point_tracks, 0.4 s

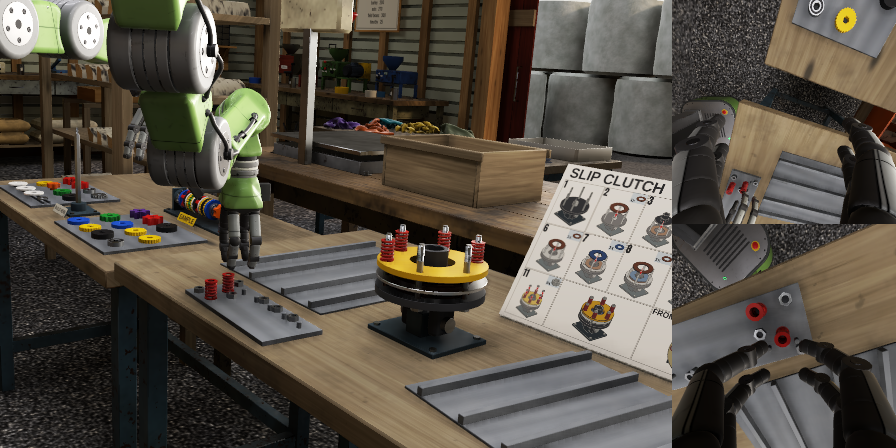R -174 60 1329, -6 97 22, -32 -23 92, 34, tips 18 -25 147, 18 25 147, -18 25 147, -18 -25 146. L -370 -155 1573, -5 97 22, 56 -15 81, 126, tips 19 74 147, 18 -74 147, -18 -74 146, -18 74 147. Base. Camera 1250, 6 -97 -22
0: (239.5, 190.3, 1.303)
1: (240.8, 260.4, 1.305)
2: (234.6, 252.3, 1.354)
3: (0.018, -0.025, 0.147)
4: (0.018, 0.025, 0.147)
5: (-0.018, 0.025, 0.147)
6: (-0.018, -0.025, 0.146)
10: (160.4, 92.5, 1.547)
11: (185.2, 147.6, 1.633)
12: (133.2, 152.4, 1.514)
13: (0.019, 0.074, 0.147)
14: (0.018, -0.074, 0.147)
15: (-0.018, -0.074, 0.146)
16: (-0.018, 0.074, 0.147)
base: (0.000, 0.000, 0.000)

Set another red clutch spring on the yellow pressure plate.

0: (239.1, 208.9, 1.309)
1: (240.8, 278.6, 1.310)
2: (234.7, 270.0, 1.360)
10: (160.5, 92.4, 1.547)
11: (185.3, 147.5, 1.632)
12: (133.3, 152.3, 1.514)
13: (0.018, 0.073, 0.148)
14: (0.018, -0.073, 0.147)
15: (-0.018, -0.075, 0.146)
16: (-0.018, 0.075, 0.146)
